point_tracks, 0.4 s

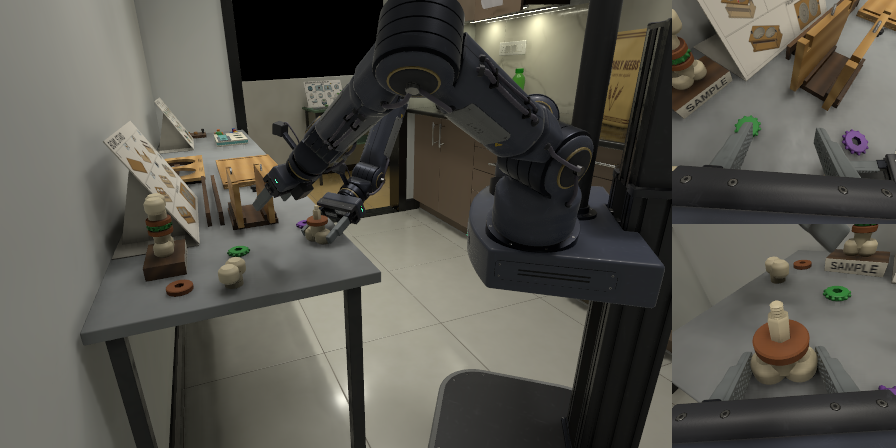R -41 23 979, -57 66 -50, -76 -19 62, 69. L -140 -54 908, -56 45 69, 63 -30 71, 69. Base. Camera 1206, -5 -93 -36
0: (345.6, 200.6, 1.039)
1: (331.7, 236.6, 0.952)
2: (304.1, 228.9, 1.006)
10: (298.6, 169.0, 0.825)
11: (285.8, 193.5, 0.940)
12: (255.7, 204.1, 0.877)
base: (0.000, 0.000, 0.000)

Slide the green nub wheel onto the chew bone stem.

0: (345.7, 200.5, 1.038)
1: (330.3, 236.0, 0.954)
2: (305.6, 229.1, 1.003)
10: (268.4, 190.6, 0.824)
11: (254.6, 212.8, 0.935)
12: (224.9, 225.6, 0.867)
